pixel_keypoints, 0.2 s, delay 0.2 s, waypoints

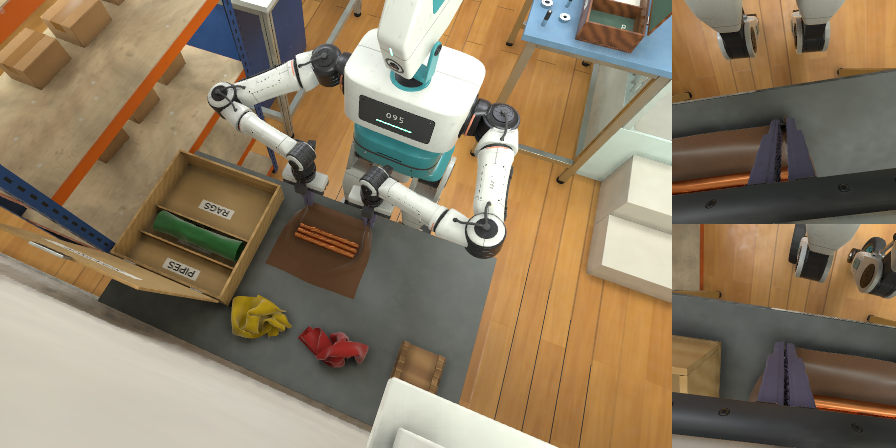R -87 -77 1293, 2 40 92, 93 34 -17, 2. L 106 -6 1258, 2 40 91, 92 34 -18, 8. Base. Camera 1983, -2 -41 -91

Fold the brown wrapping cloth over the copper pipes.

R466436475468464477472465478 L533472475533499478528496476 B500500500
